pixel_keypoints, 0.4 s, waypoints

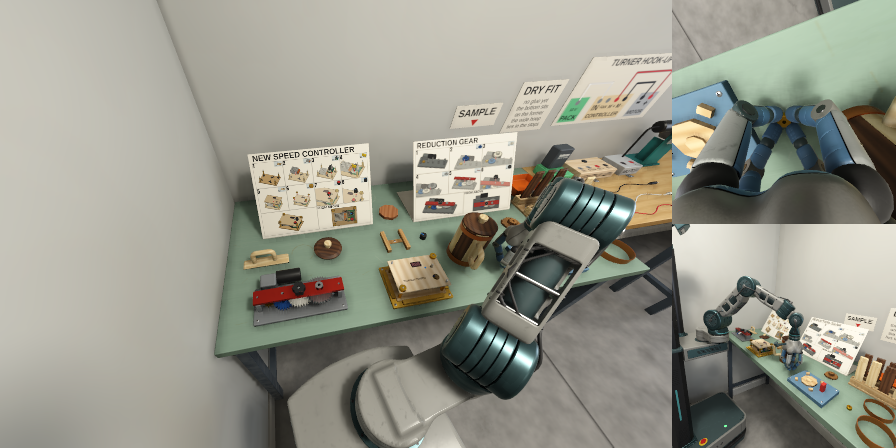R 559 121 814, 0 70 71, -62 -56 55, 14, tips 0 -16 158, 16 0 157, 0 17 158, -17 0 158. Base. Camera 699, 0 -70 -71

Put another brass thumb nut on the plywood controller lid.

R720541278695584311687580297t500510495i489500494m500487493r514500493 B500500500
